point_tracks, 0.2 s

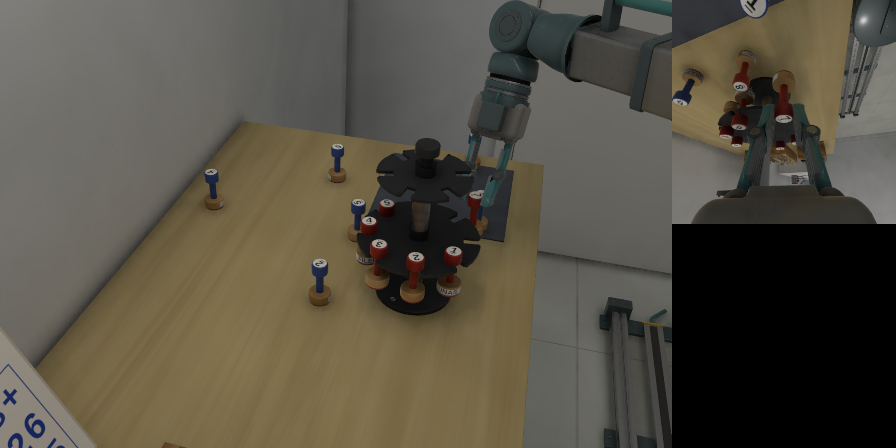R 202 -45 997, -23 95 23, 85 31 -42, 21. Base. Camera 664, 1 -81 -58
0: (500.4, 108.6, 0.969)
1: (463.0, 187.3, 1.006)
2: (490.2, 195.6, 0.988)
base: (0.000, 0.000, 0.000)

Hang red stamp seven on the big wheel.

0: (491.4, 113.7, 0.962)
1: (457.3, 193.7, 0.996)
2: (478.1, 200.3, 0.983)
